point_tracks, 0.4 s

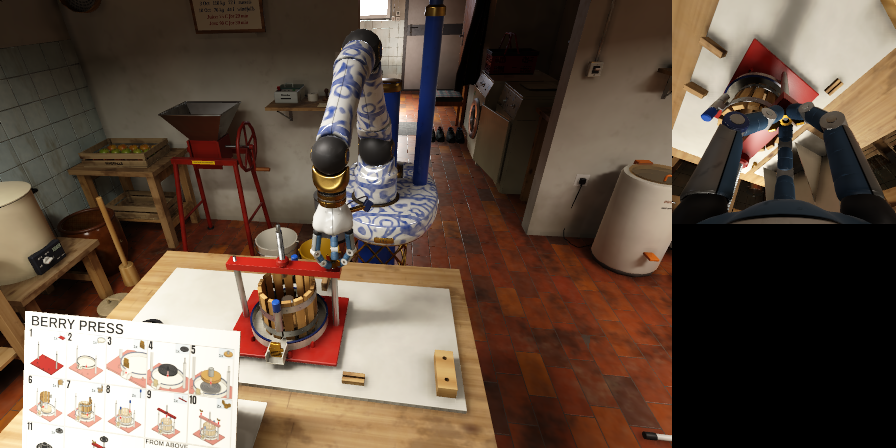R -3 82 853, 3 86 51, 0 51 -86, 9, tips 0 -9 146, 10 6 146, -14 10 146. Base. Camera 1545, -3 -86 -52
0: (331.7, 213.0, 0.791)
1: (333.7, 255.1, 0.865)
2: (333.7, 262.7, 0.840)
3: (0.000, -0.009, 0.146)
4: (0.010, 0.006, 0.146)
5: (-0.014, 0.010, 0.146)
base: (0.000, 0.000, 0.000)

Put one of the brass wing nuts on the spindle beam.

0: (332.0, 213.8, 0.789)
1: (337.6, 258.2, 0.855)
2: (330.6, 261.5, 0.845)
3: (0.001, 0.002, 0.140)
4: (-0.006, 0.005, 0.138)
5: (0.006, -0.002, 0.134)
